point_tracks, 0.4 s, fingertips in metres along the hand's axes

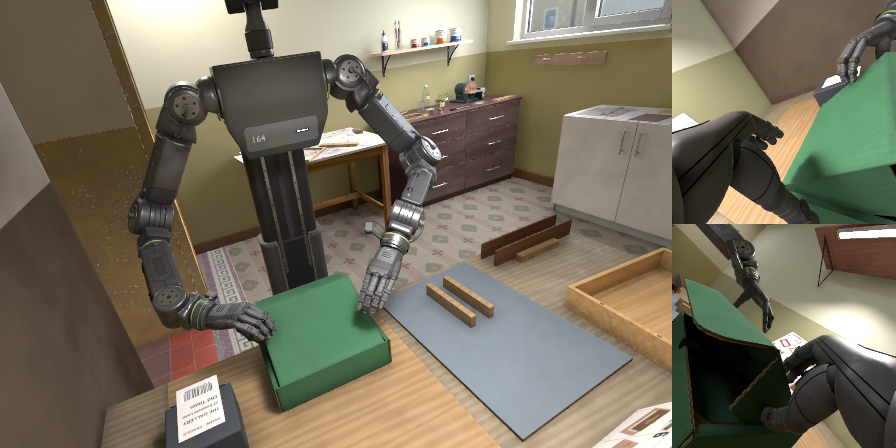R -151 230 741, 73 66 16, 65 -59 -48, 38, tips 12 14 104, 17 65 105, 3 65 105, -11 65 102, -23 67 92. L 73 162 761, -20 96 22, 40 -12 91, 81, tips 12 10 103, 17 -89 104, 3 -90 106, -11 -90 102, -23 -87 86. Base. Camera 1442, -13 -89 -43
0: (218.3, 296.5, 0.721)
1: (255.7, 338.5, 0.755)
2: (270.8, 326.4, 0.727)
3 thumb: (0.012, 0.014, 0.104)
4 index: (0.017, 0.065, 0.105)
5 middle: (0.003, 0.065, 0.105)
6 ring: (-0.011, 0.065, 0.102)
7 little: (-0.023, 0.067, 0.092)
10: (381.6, 245.6, 0.735)
11: (375.7, 291.0, 0.807)
12: (361.3, 305.9, 0.715)
13 thumb: (0.012, 0.010, 0.103)
14 index: (0.017, -0.089, 0.104)
15 middle: (0.003, -0.090, 0.106)
16 ring: (-0.011, -0.090, 0.102)
17 little: (-0.023, -0.087, 0.086)
base: (0.000, 0.000, 0.000)

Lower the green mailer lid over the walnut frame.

0: (218.4, 296.7, 0.721)
1: (255.8, 338.6, 0.755)
2: (270.8, 326.6, 0.727)
3 thumb: (0.013, 0.015, 0.104)
4 index: (0.018, 0.063, 0.105)
5 middle: (0.003, 0.064, 0.105)
7 little: (-0.023, 0.066, 0.092)
10: (373.9, 260.8, 0.680)
11: (365.9, 292.6, 0.782)
12: (357.4, 323.8, 0.695)
17 little: (-0.023, -0.088, 0.086)
